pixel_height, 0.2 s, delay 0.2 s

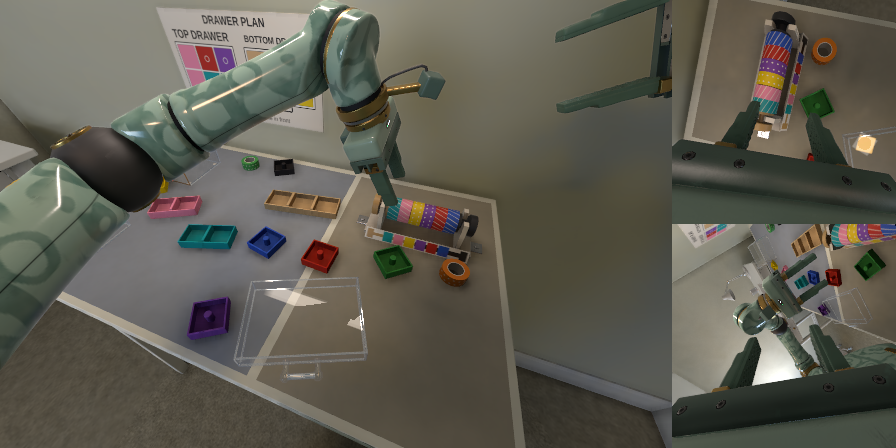R 251 73 306, -90 40 15, 33 87 -35, 60. L 96 251 347, 43 90 0, -32 16 -93, 57. Base. Head 8 45. Camera 389, 0 70 71, 100 0 0

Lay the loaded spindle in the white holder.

R573069316 L385181147499500500500 B500500500
